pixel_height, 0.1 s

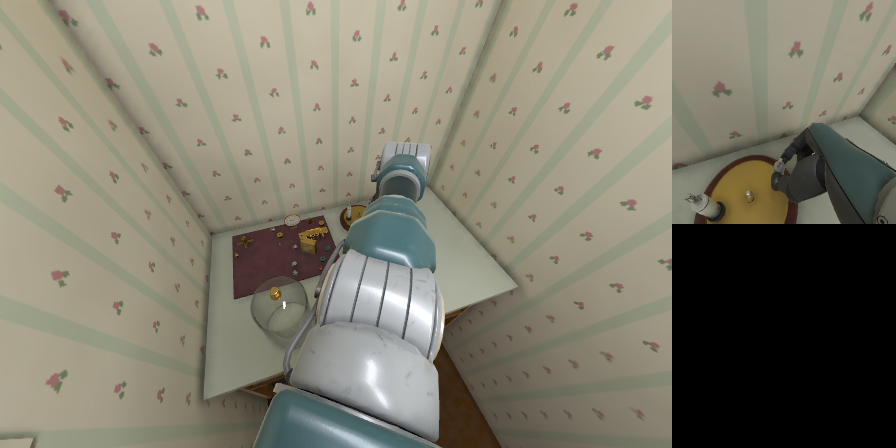R 160 685 727, -46 87 18, 38 2 92, 4, tips 16 32 124, 16 58 125, 7 45 63, -10 43 56, -22 42 51. Base. Head -73 49. Camera 790, 0 75 66, 100 0 0

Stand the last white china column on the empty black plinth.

R371202094500500500496t500517495i502486495m500500500r500499500l500500500 B500500500
